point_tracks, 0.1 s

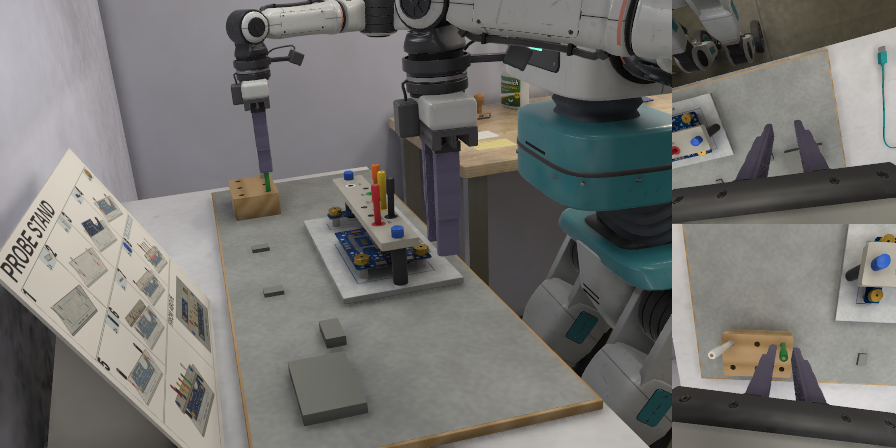R -138 -118 1338, 9 93 35, 11 34 -93, 25. L 121 14 774, 9 93 35, 11 34 -93, 34. Base. Camera 461, -9 -93 -35
0: (256.3, 101.6, 1.296)
1: (264.4, 159.7, 1.359)
2: (264.7, 165.7, 1.317)
10: (437.9, 131.7, 0.732)
11: (448.5, 244.6, 0.748)
12: (436.3, 227.5, 0.799)
base: (0.000, 0.000, 0.000)

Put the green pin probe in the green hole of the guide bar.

0: (256.4, 101.6, 1.295)
1: (264.5, 161.4, 1.347)
2: (264.6, 164.1, 1.328)
10: (438.1, 131.7, 0.732)
11: (448.7, 244.5, 0.748)
12: (436.4, 227.4, 0.799)
